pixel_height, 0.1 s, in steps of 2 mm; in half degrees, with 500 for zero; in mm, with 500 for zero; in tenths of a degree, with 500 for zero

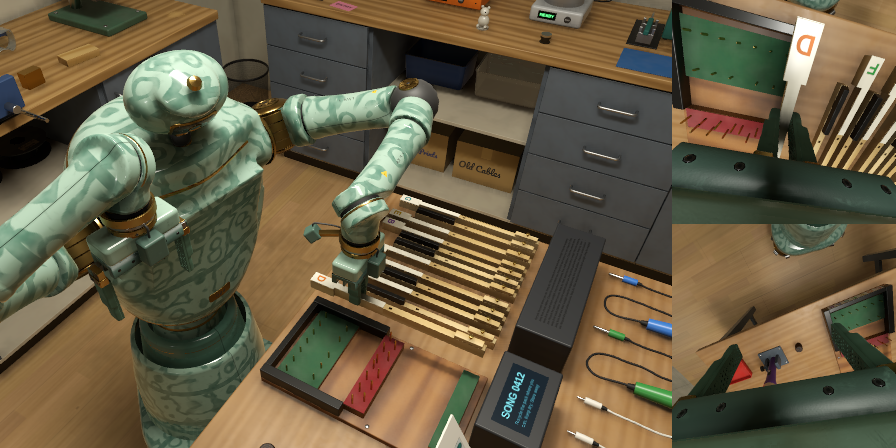R -265 602 552, 0 100 0, 64 0 77, 110. L 36 793 703, 0 100 0, 49 0 87, 12. Base. Camera 1707, 0 66 75, 100 1 0

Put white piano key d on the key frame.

R152284553 L352308452499500500488 B500500500
